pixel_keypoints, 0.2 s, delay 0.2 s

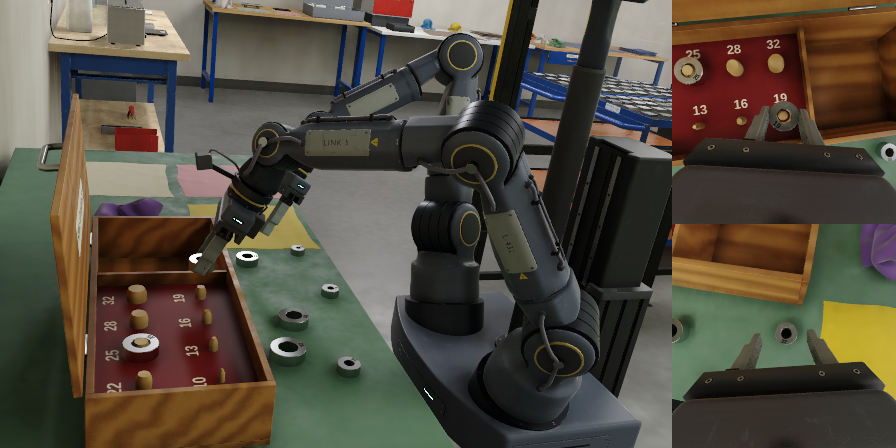R -155 -4 1392, -54 84 3, -52 -37 77, 65. L -212 57 1105, -57 78 26, -9 -38 92, 41. Base. Camera 616, 12 -92 -37

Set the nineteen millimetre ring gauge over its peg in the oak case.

R454421500432507500414484500 L407466503368543499366564507 B500500500
